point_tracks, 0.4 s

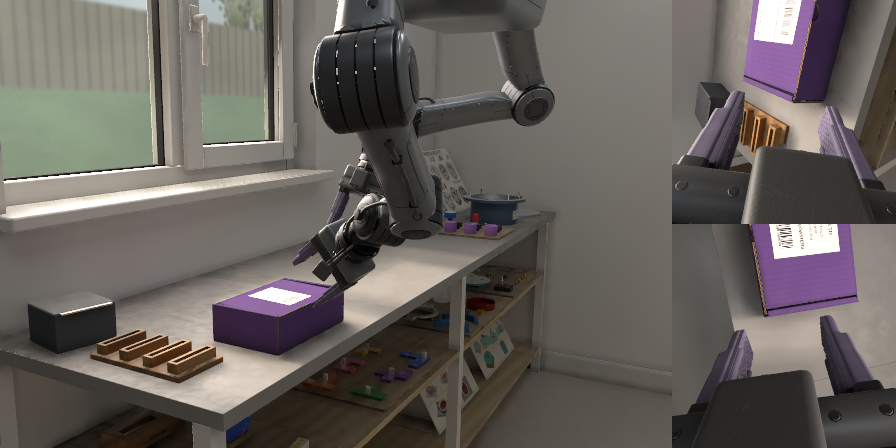R 25 6 1359, -40 91 -10, -84 -32 44, 62. L -38 92 1119, -51 47 72, 53 83 -16, 68. Base. Camera 430, 0 -99 -17
0: (369.7, 173.3, 1.371)
1: (364.2, 232.3, 1.341)
2: (330.4, 219.6, 1.377)
10: (350.2, 245.7, 1.032)
11: (326.4, 298.8, 1.112)
12: (299.4, 255.0, 1.126)
base: (0.000, 0.000, 0.000)

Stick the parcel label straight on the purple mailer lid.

0: (373.1, 171.8, 1.376)
1: (367.8, 231.1, 1.345)
2: (331.0, 216.1, 1.384)
10: (332.4, 227.0, 0.993)
11: (318.7, 288.0, 1.070)
12: (286.1, 245.5, 1.090)
